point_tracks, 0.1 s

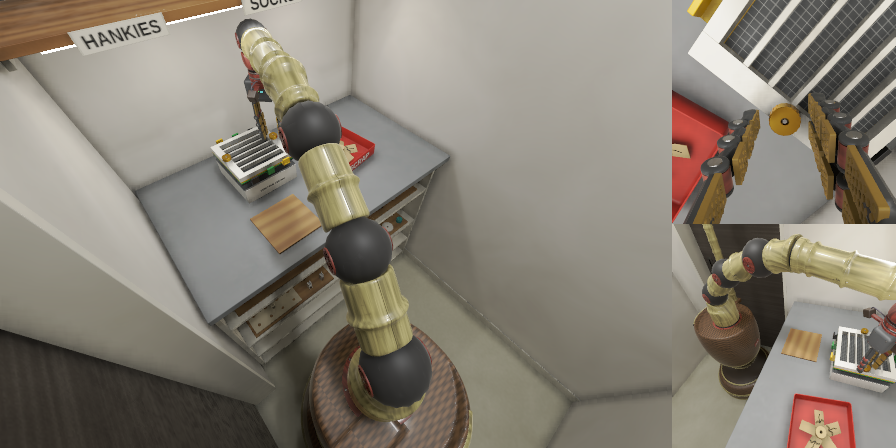R -216 -314 935, 0 60 80, -99 -9 6, 44. Base. Camera 1513, 0 -60 -80
0: (264.0, 96.1, 0.839)
1: (280.5, 130.9, 0.933)
2: (262.0, 129.7, 0.937)
base: (0.000, 0.000, 0.000)

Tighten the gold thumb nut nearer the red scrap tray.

0: (264.2, 92.8, 0.816)
1: (281.0, 128.8, 0.911)
2: (262.1, 127.5, 0.915)
